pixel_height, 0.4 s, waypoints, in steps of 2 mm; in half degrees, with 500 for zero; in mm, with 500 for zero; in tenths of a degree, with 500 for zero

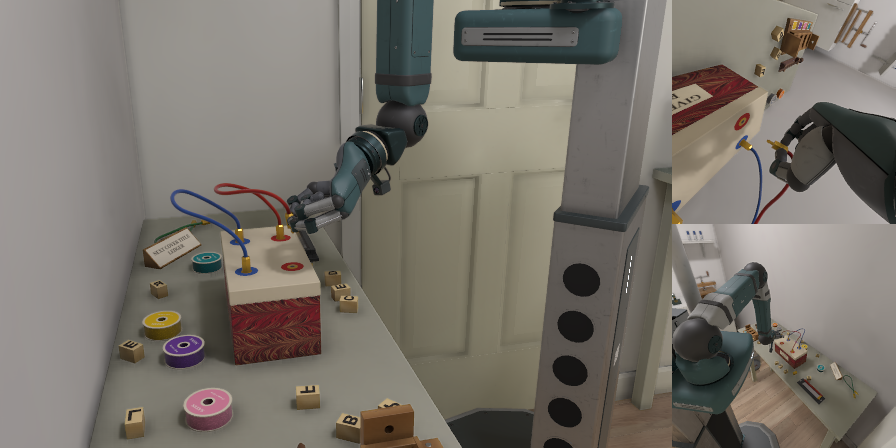R -75 259 781, -93 36 -8, 15 16 -98, 0, tips 19 35 106, 19 57 108, 7 45 63. Base. Camera 1241, -1 32 95, 100 2 0

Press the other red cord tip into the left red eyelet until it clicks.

R283218491500500500499t500509495i502491495m500500500 B500500500
